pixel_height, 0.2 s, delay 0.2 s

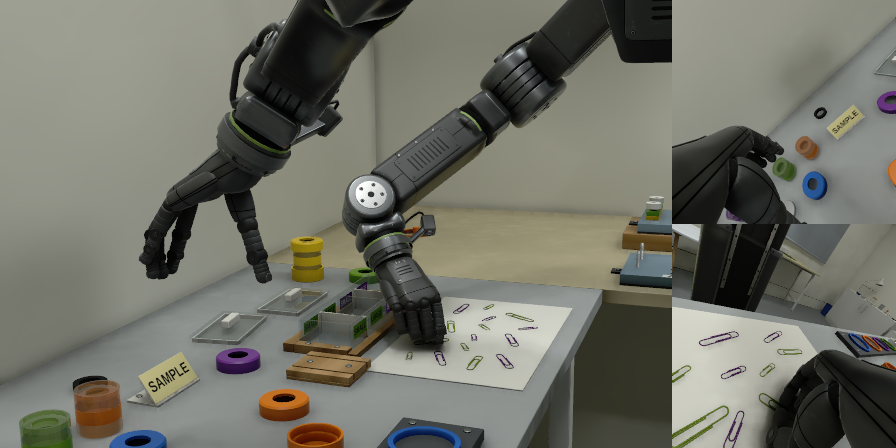R 112 388 1120, 19 98 2, 31 -4 -95, 0, tips 15 29 90, 15 48 92, 5 36 63, -8 34 55, -18 33 50. L -117 203 813, 0 100 0, 92 0 -39, 81, tips 13 10 103, 18 -89 104, 3 -90 105, -11 -90 102, -24 -88 86. Camera 385, -1 20 98, 100 3 0

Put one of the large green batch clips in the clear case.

R430337007500504500500t501503499i501497498m500500495r500500497l500500498 L213267182500500500500
